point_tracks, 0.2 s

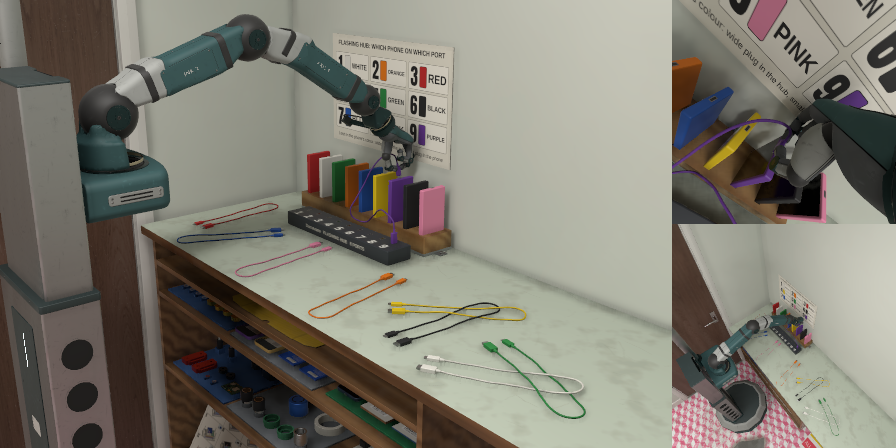R 164 -134 2140, 7 94 32, 79 -25 56, 2, tips 19 34 107, 19 57 108, 7 45 63. Base. Camera 732, -1 -95 -32
0: (396.7, 125.2, 2.101)
1: (395.5, 172.0, 2.134)
2: (401.8, 170.2, 2.146)
3: (0.019, 0.034, 0.107)
4: (0.019, 0.057, 0.108)
5: (0.007, 0.045, 0.063)
base: (0.000, 0.000, 0.000)

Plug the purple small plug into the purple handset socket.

0: (398.0, 123.4, 2.096)
1: (397.3, 170.3, 2.128)
2: (403.1, 168.6, 2.139)
3: (0.020, 0.047, 0.100)
4: (0.020, 0.046, 0.101)
